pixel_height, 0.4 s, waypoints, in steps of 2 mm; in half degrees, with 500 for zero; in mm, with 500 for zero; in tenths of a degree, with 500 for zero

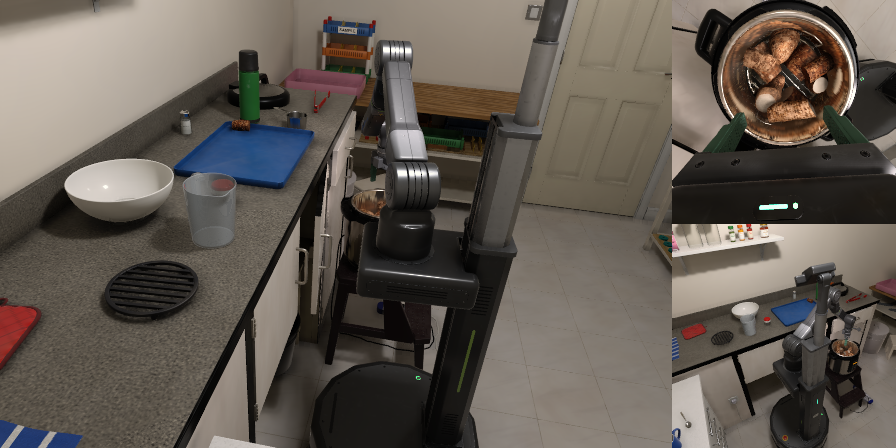R 226 810 1719, 0 100 0, 58 0 -82, 100. Base. Camera 1640, 3 50 86, 100 -6 0

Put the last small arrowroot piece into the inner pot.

R372148467500500500500
